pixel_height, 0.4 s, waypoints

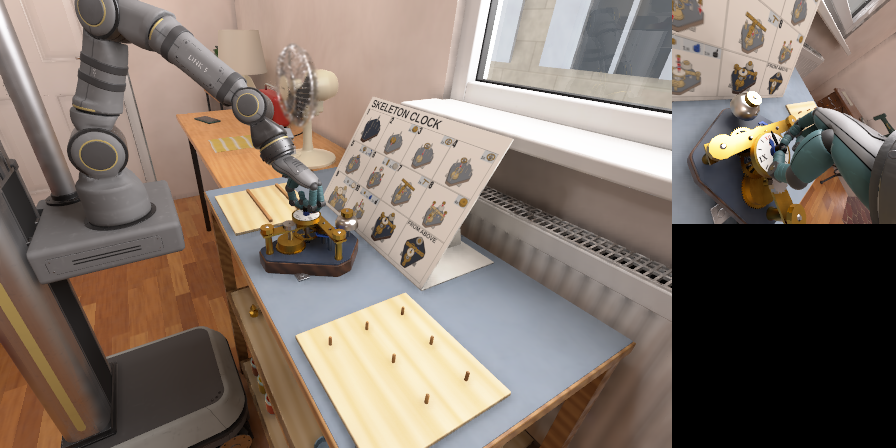R -56 325 612, 0 100 0, 82 0 -57, 3, tips 15 27 90, 16 48 91, 6 36 58. Base. Camera 428, 0 50 87, 100 -1 0

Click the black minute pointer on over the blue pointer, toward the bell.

R305212101500500500502t500498500i500502500m500500501
